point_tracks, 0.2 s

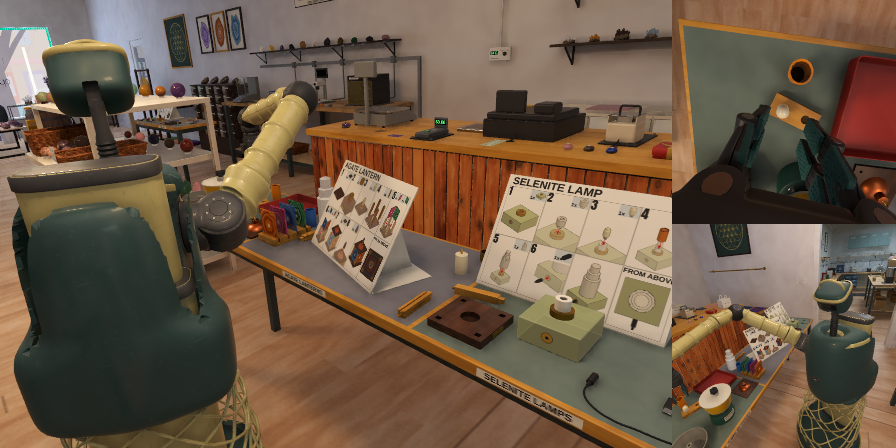R -345 -227 1954, 8 92 37, 54 28 -80, 46. Base. Camera 593, -7 -93 -35
0: (251.4, 143.4, 1.909)
1: (252.4, 169.4, 1.980)
2: (258.5, 172.2, 1.927)
base: (0.000, 0.000, 0.000)

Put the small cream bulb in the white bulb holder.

0: (252.1, 147.1, 1.921)
1: (253.6, 172.9, 1.992)
2: (258.3, 175.9, 1.936)
